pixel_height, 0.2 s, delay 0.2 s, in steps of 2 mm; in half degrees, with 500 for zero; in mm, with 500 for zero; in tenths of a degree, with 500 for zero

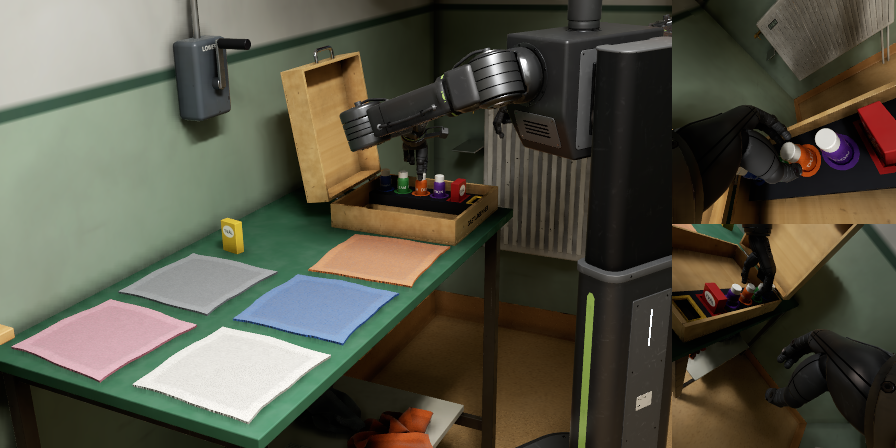R 448 550 2232, 0 100 0, -97 0 25, 37, tips 13 14 105, 20 64 106, 5 65 106, -9 34 55, -18 33 50. L 196 623 2134, 0 100 0, -16 0 -99, 34, tips 13 -16 105, 20 -62 105, 5 -63 106, -8 -34 56, -18 -33 49. Base. Camera 1532, -1 33 94, 100 4 0

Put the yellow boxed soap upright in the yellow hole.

R510133491500500500501t500500500i500500500m500500500r500500500l500500500 L417158476500497501501t500500500i500500500m500499500r500500500l500500501 B500500500
